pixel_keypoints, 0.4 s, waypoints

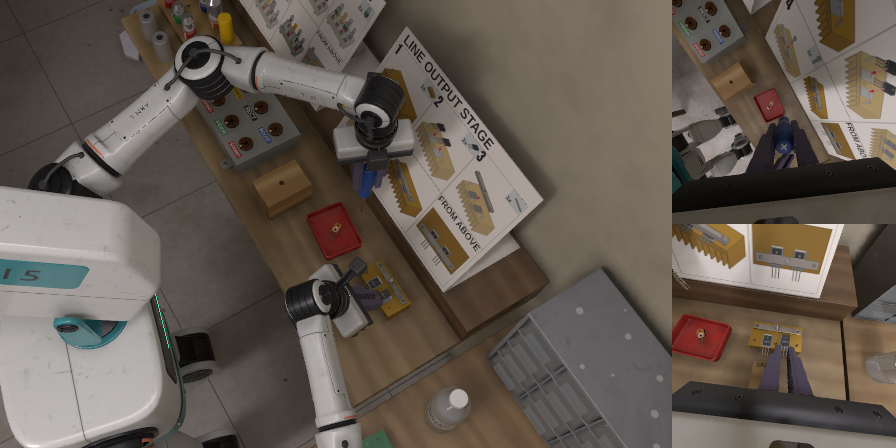R 72 149 1416, 46 9 89, 51 79 -34, 12. L 57 -79 1323, -4 41 91, 99 -14 10, 27. Base. Camera 1415, 4 -41 -91

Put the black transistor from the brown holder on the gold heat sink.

R508612502532603501539619502 L535386500535433499524435501 B500500500
